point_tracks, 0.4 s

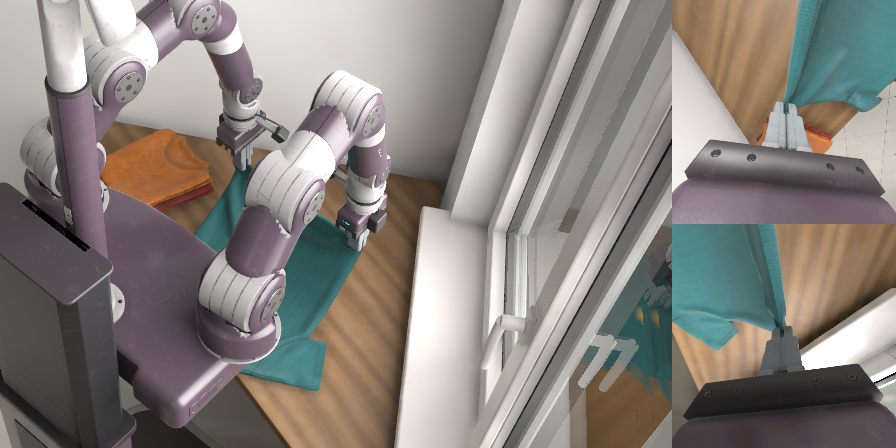R 40 33 1853, -7 60 80, 61 -61 51, 4. L -191 -129 1951, -7 59 80, -62 61 -50, 5. Base. Camera 1604, 12 -64 -76
0: (361.9, 201.8, 1.757)
1: (352.2, 243.8, 1.847)
2: (359.5, 236.3, 1.859)
10: (240.5, 119.8, 1.855)
11: (236.8, 163.3, 1.945)
12: (245.0, 156.3, 1.957)
base: (0.000, 0.000, 0.000)

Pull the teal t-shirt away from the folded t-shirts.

0: (371.2, 203.5, 1.807)
1: (360.1, 245.3, 1.895)
2: (366.0, 239.3, 1.906)
10: (252.8, 122.9, 1.905)
11: (246.6, 166.9, 1.991)
12: (255.1, 159.9, 2.006)
